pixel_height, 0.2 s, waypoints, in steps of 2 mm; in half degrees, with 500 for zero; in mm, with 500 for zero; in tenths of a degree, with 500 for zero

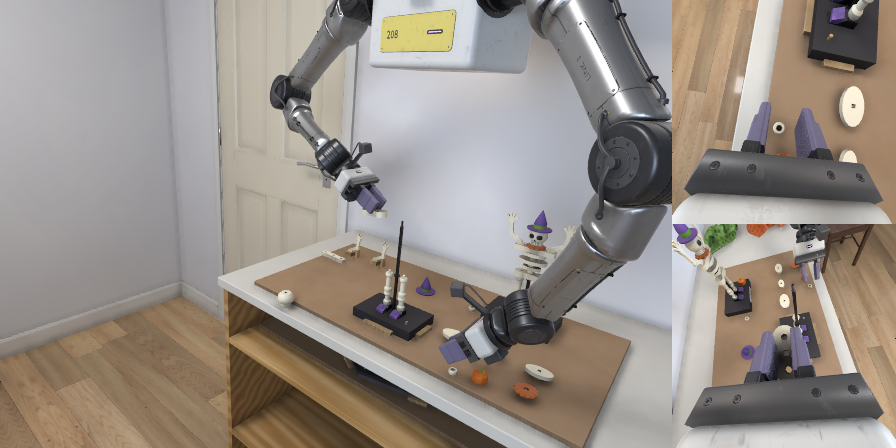R 110 291 1035, 61 52 -60, -70 0 -71, 19. L 258 499 756, -53 71 46, 66 0 75, 33. Base. Camera 1366, 2 32 95, 100 -5 0

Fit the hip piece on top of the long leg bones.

R381201544498501498482 L453348433 B500499500
